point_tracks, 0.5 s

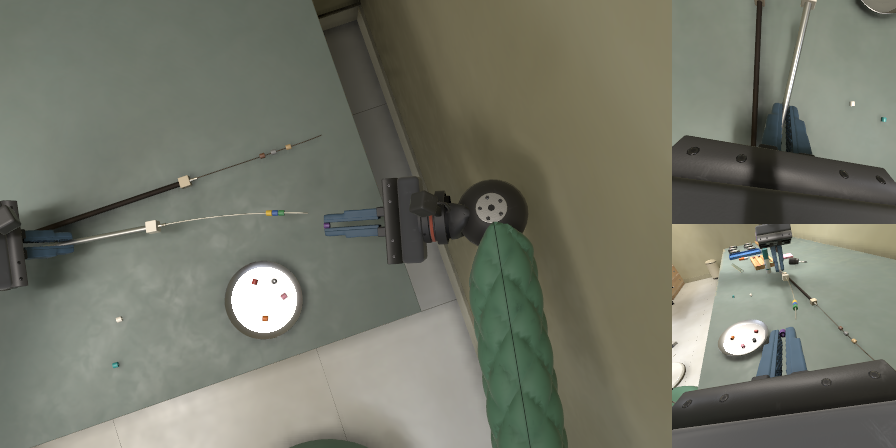R -2 1 824, -96 7 26, -7 -100 -2, 7. L -385 28 852, 48 -1 88, 17 98 -8, 7. Camera 1677, 1 -8 -100
0: (421.7, 217.9, 0.793)
1: (334.0, 233.7, 0.824)
2: (332.6, 214.0, 0.823)
10: (-24.9, 246.6, 0.746)
11: (61.9, 252.1, 0.850)
12: (59.2, 233.2, 0.853)

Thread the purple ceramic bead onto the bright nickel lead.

0: (414.9, 218.5, 0.819)
1: (326.0, 222.2, 0.827)
2: (327.2, 204.5, 0.829)
10: (-25.5, 246.8, 0.746)
11: (61.1, 249.8, 0.850)
12: (59.2, 235.8, 0.852)
